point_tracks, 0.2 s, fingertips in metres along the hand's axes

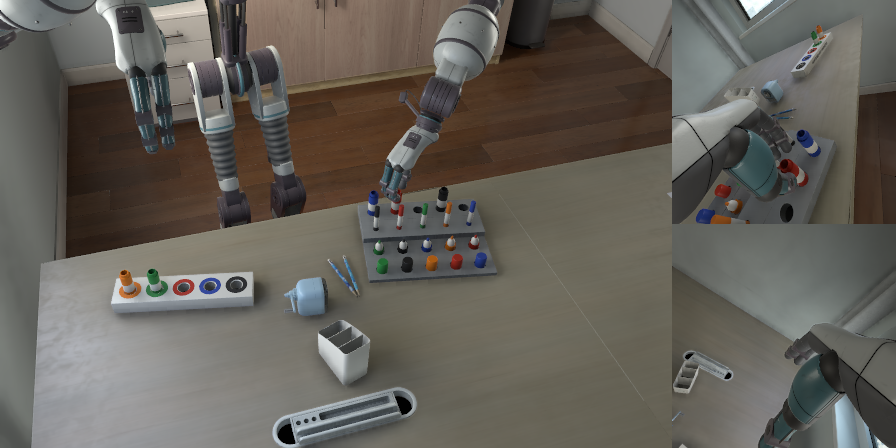R -271 -171 972, -1 71 70, 25 68 -69, 119, tips 21 -14 152, 30 130 154, 6 130 155. L 158 -92 1629, -6 74 67, 56 -53 64, 32, tips 21 -33 153, 34 -85 154, 9 -84 154. Camera 1932, 1 -71 -70
0: (141.4, 39.3, 0.887)
1: (155.0, 86.6, 1.020)
2: (160.5, 137.9, 0.924)
3 thumb: (0.021, -0.014, 0.152)
4 index: (0.030, 0.130, 0.154)
5 middle: (0.006, 0.130, 0.155)
10: (403.1, 148.7, 1.549)
11: (401.8, 182.2, 1.645)
12: (391.8, 192.2, 1.612)
13 thumb: (0.021, -0.033, 0.153)
14 index: (0.034, -0.085, 0.154)
15 middle: (0.009, -0.084, 0.154)

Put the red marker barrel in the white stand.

0: (141.3, 39.3, 0.887)
1: (155.0, 86.7, 1.019)
2: (160.5, 138.0, 0.924)
10: (402.8, 152.9, 1.558)
11: (401.0, 186.6, 1.652)
12: (392.2, 195.4, 1.623)
13 thumb: (0.021, -0.036, 0.153)
14 index: (0.033, -0.083, 0.154)
15 middle: (0.009, -0.080, 0.154)
